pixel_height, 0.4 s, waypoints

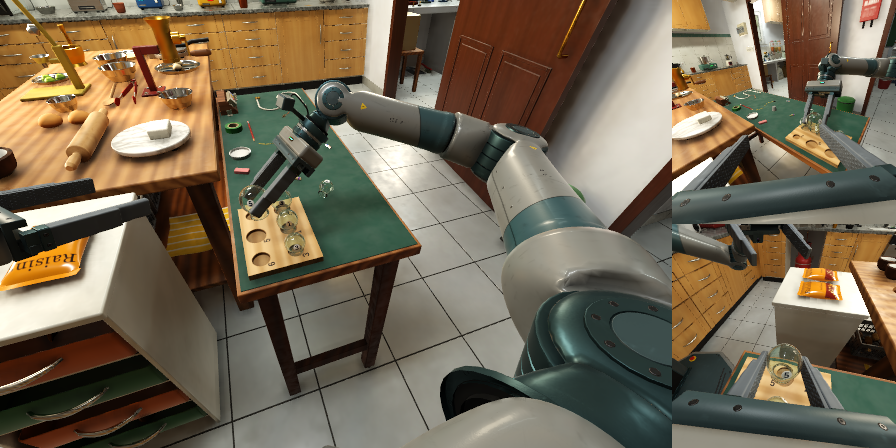R -172 380 470, -66 64 -40, -44 10 89, 59. L -349 275 353, 43 33 84, 90 -4 -44, 128. Camera 492, 0 69 73, 100 0 0

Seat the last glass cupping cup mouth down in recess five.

R250220062504485516494 L110196217500500500500
